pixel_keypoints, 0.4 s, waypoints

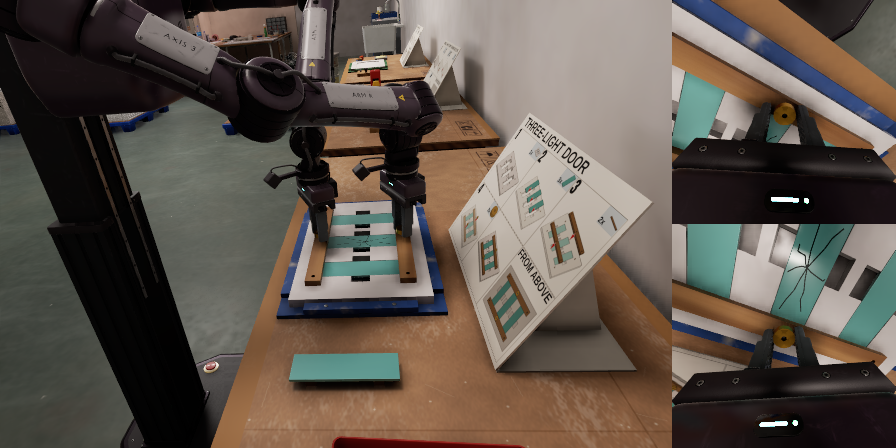R 142 7 909, 9 88 46, -36 -40 84, 26. L -35 17 927, 9 88 47, -36 -41 84, 33. Base. Camera 489, -9 -88 -46

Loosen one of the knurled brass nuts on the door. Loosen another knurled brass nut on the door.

R564426500570508505562499494 L477434501481505492486515509 B500500500
